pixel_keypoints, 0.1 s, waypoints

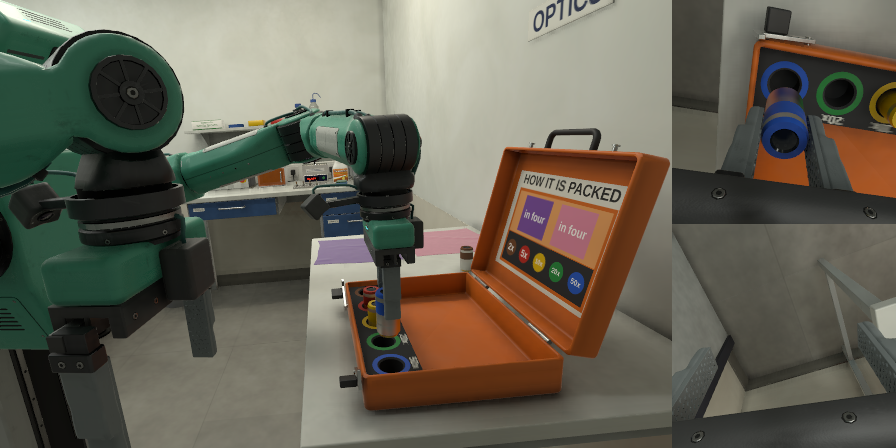R -129 124 284, 7 97 23, 12 -24 96, 110. L 71 106 498, 8 97 23, -5 -22 97, 31. Base. Camera 360, -7 -97 -23

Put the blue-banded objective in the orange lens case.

R301514499270845499370671499 L548493502549611495555632512 B500500500
